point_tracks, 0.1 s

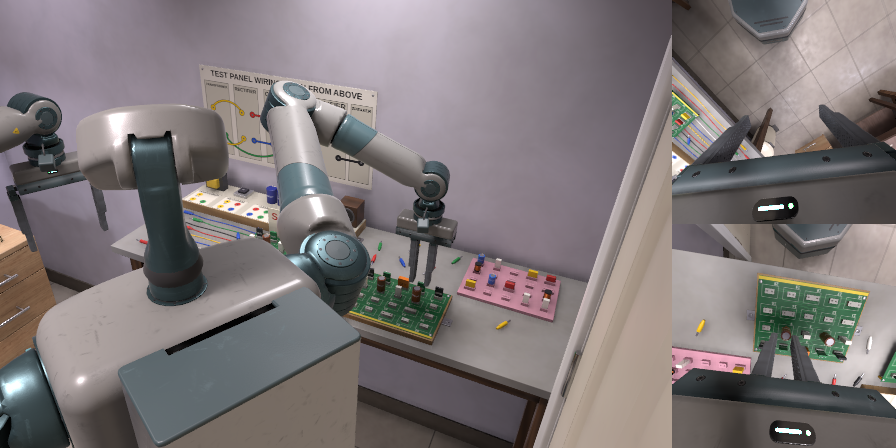R 202 129 1243, -2 86 52, -90 -23 36, 25. L -558 20 1083, -2 86 51, -80 30 -53, 128. Base. Camera 837, 2 -86 -51
0: (424.4, 234.6, 1.181)
1: (428.4, 279.4, 1.235)
2: (410.2, 274.3, 1.251)
10: (53.2, 181.0, 1.022)
11: (28.9, 244.0, 1.044)
12: (104.5, 222.2, 1.122)
base: (0.000, 0.000, 0.000)

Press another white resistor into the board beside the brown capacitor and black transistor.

0: (441.4, 232.9, 1.181)
1: (444.1, 277.8, 1.235)
2: (426.5, 272.9, 1.251)
10: (53.6, 180.9, 1.022)
11: (29.2, 243.9, 1.044)
12: (104.9, 222.2, 1.123)
